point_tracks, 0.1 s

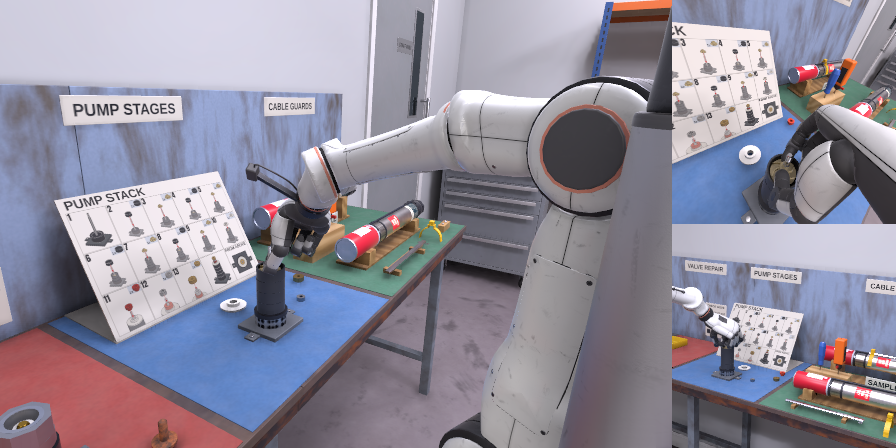R -137 90 867, -40 87 27, -2 -31 95, 3, tips 25 49 154, 26 84 156, 9 63 92, -14 60 82, -31 59 74. Camera 1281, 3 -95 -30
0: (290.1, 215.7, 0.835)
1: (267.5, 269.4, 0.857)
2: (268.9, 264.8, 0.878)
3: (0.025, 0.049, 0.154)
4: (0.026, 0.084, 0.156)
5: (0.009, 0.063, 0.092)
6: (-0.014, 0.060, 0.082)
7: (-0.031, 0.059, 0.074)

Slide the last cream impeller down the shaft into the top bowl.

0: (290.1, 215.6, 0.835)
1: (267.5, 269.0, 0.858)
2: (268.8, 264.9, 0.877)
3: (0.025, 0.050, 0.153)
4: (0.026, 0.082, 0.155)
5: (0.009, 0.063, 0.091)
